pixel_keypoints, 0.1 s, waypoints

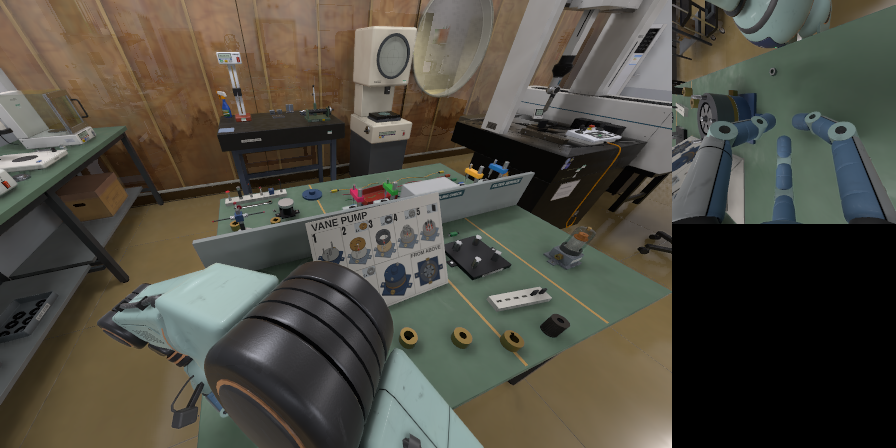R -139 318 423, 66 69 28, -69 42 59, 23, tips 0 -19 147, 17 10 147, -17 10 147. Base. Camera 571, 0 -79 -62

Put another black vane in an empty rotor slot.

R369709541427757525418756525t500500500i500500500m500499499 B500500500
